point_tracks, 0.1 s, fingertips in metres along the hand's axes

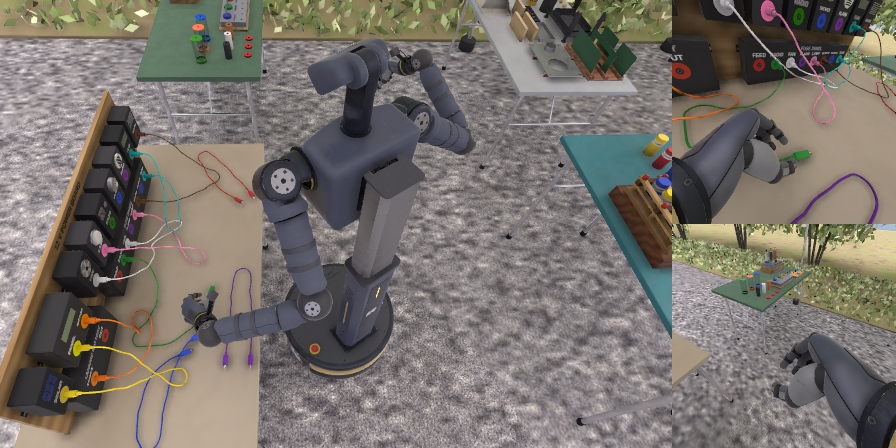R 142 -529 1514, -56 58 59, -28 -80 53, 13, tips 15 27 124, 16 67 126, 6 43 74, -10 40 66, -22 39 60. L -429 238 1303, 9 -17 98, 98 19 -6, 14, tips 15 -27 124, 15 -67 125, 6 -43 74, -10 -40 66, -21 -39 60. Base. Camera 2057, 6 -56 -82
0: (392.7, 57.8, 1.443)
1: (373.8, 86.7, 1.505)
2: (371.0, 81.3, 1.523)
3 thumb: (0.015, 0.027, 0.124)
4 index: (0.016, 0.067, 0.126)
5 middle: (0.006, 0.043, 0.074)
6 ring: (-0.010, 0.040, 0.066)
7 little: (-0.022, 0.039, 0.060)
10: (187.1, 309.8, 1.186)
11: (208.9, 296.6, 1.302)
12: (199.0, 294.6, 1.304)
13 thumb: (0.015, -0.027, 0.124)
14 index: (0.015, -0.067, 0.125)
15 middle: (0.006, -0.043, 0.074)
16 ring: (-0.010, -0.040, 0.066)
17 little: (-0.021, -0.039, 0.060)
base: (0.000, 0.000, 0.000)

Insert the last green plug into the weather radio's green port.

0: (392.8, 57.8, 1.443)
1: (373.9, 86.6, 1.506)
2: (371.0, 81.2, 1.523)
4 index: (0.016, 0.067, 0.125)
7 little: (-0.021, 0.039, 0.060)
10: (191.0, 305.5, 1.205)
11: (211.9, 292.8, 1.321)
12: (202.1, 290.8, 1.323)
13 thumb: (0.015, -0.026, 0.124)
14 index: (0.014, -0.068, 0.125)
15 middle: (0.006, -0.044, 0.074)
